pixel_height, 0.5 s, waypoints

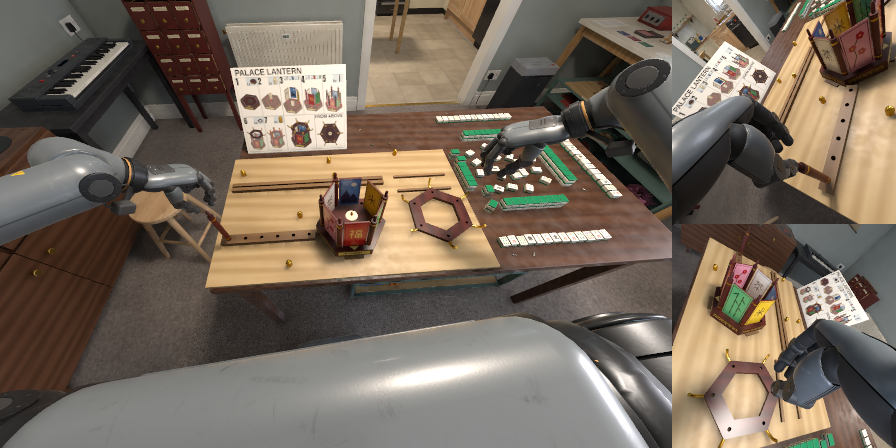R 380 379 393, 0 100 1, -90 -1 44, 11, tips 17 33 123, 25 60 125, 6 60 124, -13 40 67. L -327 435 333, 1 100 1, -61 1 -79, 19, tips 16 -29 123, 25 -64 125, 6 -65 125, -13 -40 66. Base. Head -8 58. Camera 647, 0 84 54, 100 0 0

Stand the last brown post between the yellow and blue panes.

R495169267500500500499t500500500i500499500m500499500r500500500 L208213166499498501499t500500500i500500500m500500500r500500500 B500500500
